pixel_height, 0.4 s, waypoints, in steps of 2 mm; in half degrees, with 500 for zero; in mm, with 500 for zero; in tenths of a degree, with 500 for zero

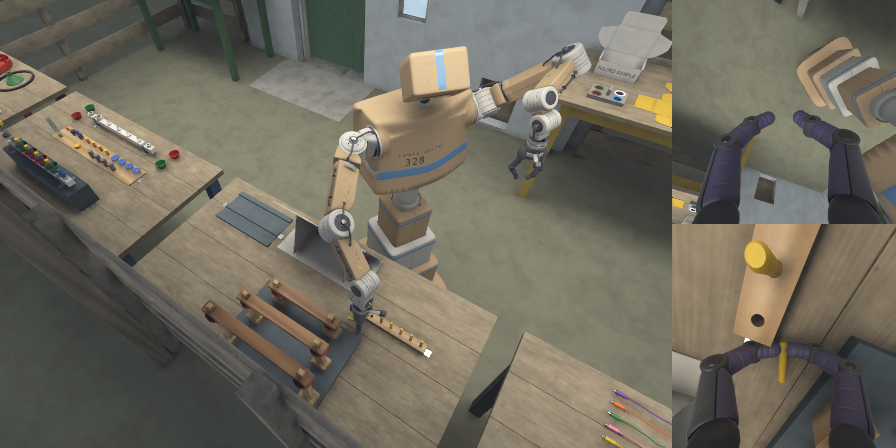R 43 1349 584, 2 100 7, -26 7 -96, 5, tips 0 -11 130, 0 10 130. L 632 996 975, 5 100 0, -99 5 12, 20, tips 0 19 146, 0 -18 147. Base. Camera 2200, -3 79 61, 100 4 0

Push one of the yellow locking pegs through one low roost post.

R360317442500499500495t500502499i500497498 L521175602500500500501t500500500i500500500 B500500500
